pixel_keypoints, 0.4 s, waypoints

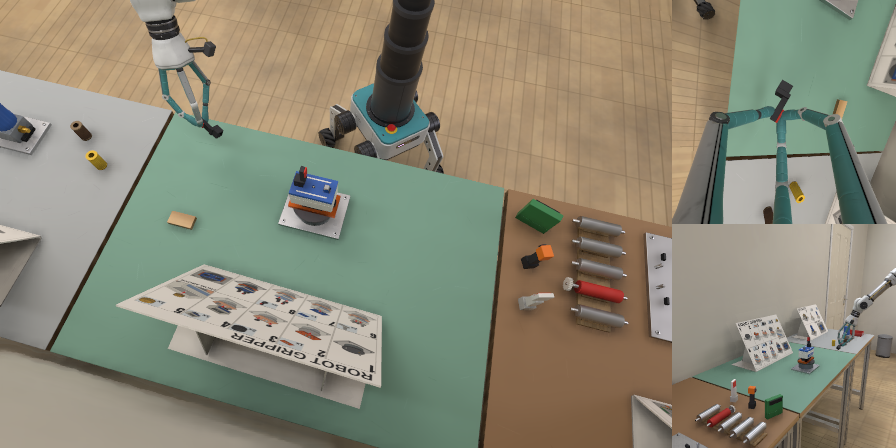R -332 -242 935, 6 69 72, -52 63 -57, 9, tips 0 -22 201, 5 -2 198, -4 -3 198. Base. Camera 875, 2 -39 -92

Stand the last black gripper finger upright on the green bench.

R396285486394348490388359480t500521494i488484491m511484492 B500500500
